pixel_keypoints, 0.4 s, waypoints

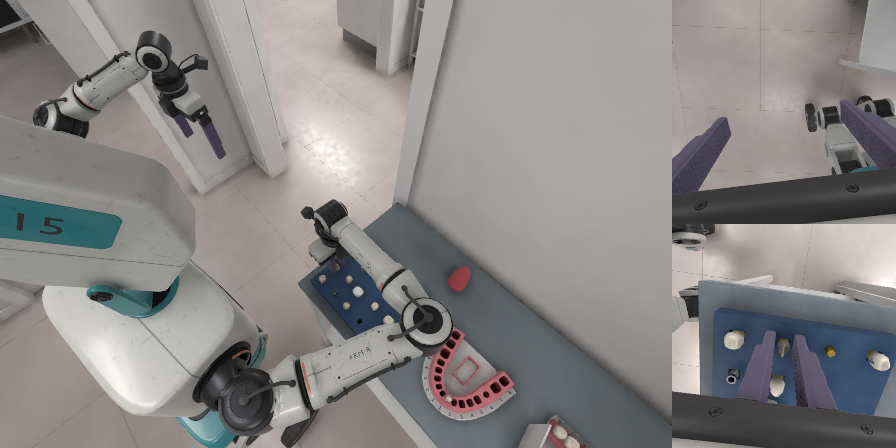R 2 117 957, 5 52 85, 76 -57 31, 20. L -362 -223 905, 5 51 86, 78 51 -35, 128. Base. Camera 1786, -5 -51 -86

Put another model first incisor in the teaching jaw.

R497531503496564504504555501 L348324500 B500500500
